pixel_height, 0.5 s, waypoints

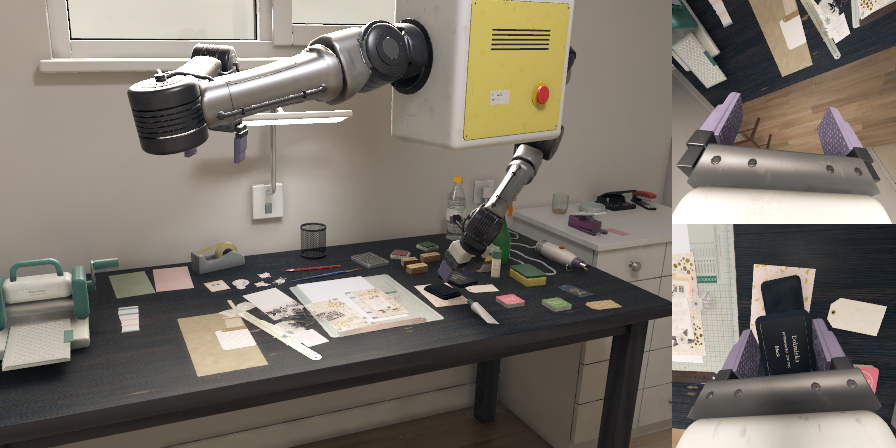R 319 594 1596, -28 85 46, 85 0 52, 65. L -241 228 1286, -5 100 8, 97 7 -22, 94. Base. Camera 670, 0 28 96, 100 -1 0

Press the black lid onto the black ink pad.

R448271066500500500490 L214151442 B500500500
